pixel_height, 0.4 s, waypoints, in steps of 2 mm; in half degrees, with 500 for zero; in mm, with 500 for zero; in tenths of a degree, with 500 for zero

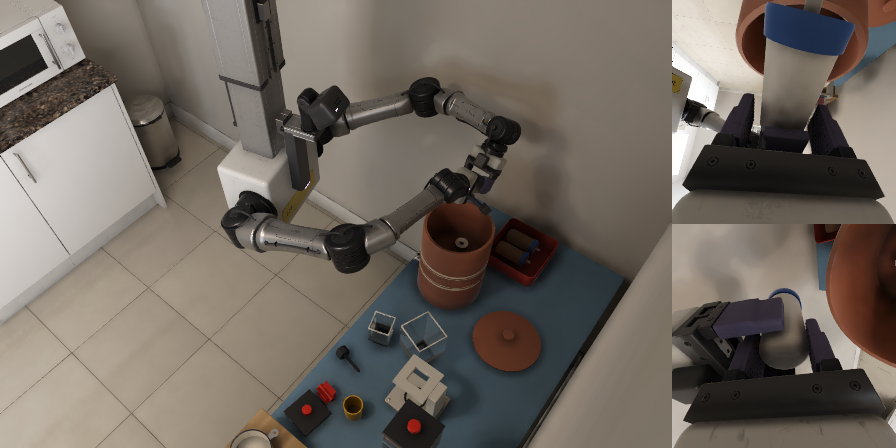R 341 1291 1155, 55 62 56, -45 78 -43, 49. L 344 1288 1159, -44 79 -43, 70 1 -71, 64. Base. Camera 2432, -4 78 62, 100 5 0

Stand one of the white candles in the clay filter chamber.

R471186571497499501490 L482161599503498498500 B500500500
